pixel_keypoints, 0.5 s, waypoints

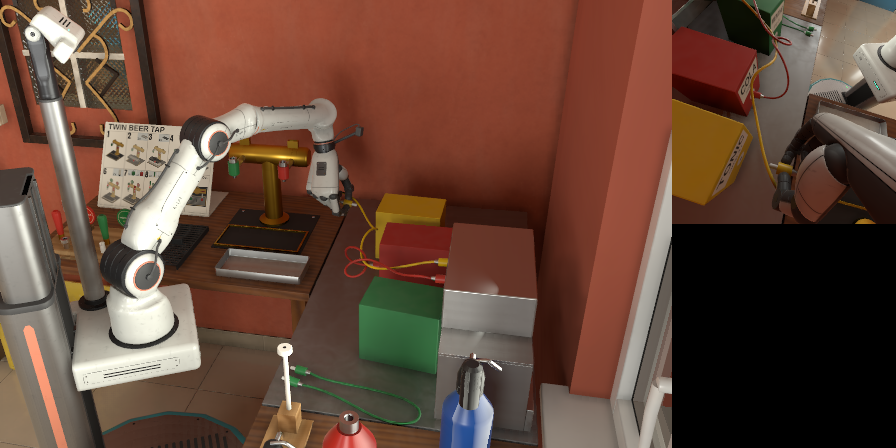R 38 -56 2060, 42 56 72, -32 83 -45, 3, tips 22 49 154, 26 81 157, 9 64 89, -14 62 79, -32 60 72. Base. Camera 1072, -2 -88 -48

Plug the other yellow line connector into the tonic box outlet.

R495428502514460500512466502t507532482i507469479m500500500r500500499l501500500 B500500500
